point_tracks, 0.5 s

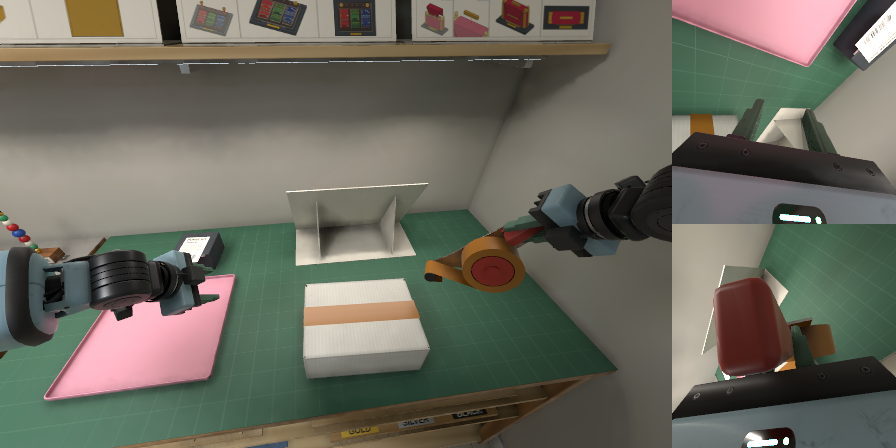R 349 15 474, -19 19 96, 76 65 2, 22. L -291 138 567, 15 27 95, -38 -87 30, 55. Base. Camera 628, 0 -78 -62
0: (591.7, 217.7, 0.358)
1: (509.0, 223.7, 0.473)
2: (525.2, 238.0, 0.474)
10: (166.5, 281.0, 0.452)
11: (204.6, 268.2, 0.578)
12: (212.0, 298.9, 0.555)
base: (0.000, 0.000, 0.000)

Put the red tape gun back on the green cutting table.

0: (594.6, 221.4, 0.368)
1: (518.2, 226.9, 0.485)
2: (523.4, 236.0, 0.484)
10: (136.8, 264.9, 0.493)
11: (174.0, 245.6, 0.615)
12: (178.8, 273.4, 0.611)
